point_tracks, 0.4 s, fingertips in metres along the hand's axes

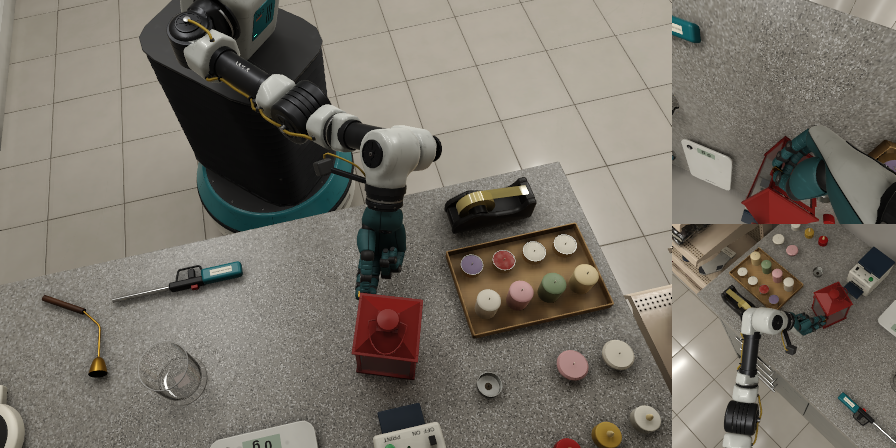R 48 105 933, -14 93 -33, 9 34 93, 0, tips 16 40 124, 25 56 127, 6 51 123, -10 42 56, -22 41 51. Camera 1872, -9 -48 -87
0: (374.0, 219.1, 0.972)
1: (364.7, 287.1, 0.924)
2: (365.3, 290.1, 0.942)
3 thumb: (0.016, 0.040, 0.124)
4 index: (0.025, 0.056, 0.127)
5 middle: (0.006, 0.051, 0.123)
6 ring: (-0.010, 0.042, 0.056)
7 little: (-0.022, 0.041, 0.051)

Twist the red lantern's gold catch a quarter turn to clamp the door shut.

0: (373.9, 218.5, 0.972)
1: (364.6, 286.2, 0.921)
2: (365.2, 289.7, 0.943)
3 thumb: (0.016, 0.038, 0.124)
4 index: (0.025, 0.059, 0.126)
5 middle: (0.006, 0.054, 0.123)
7 little: (-0.021, 0.041, 0.051)
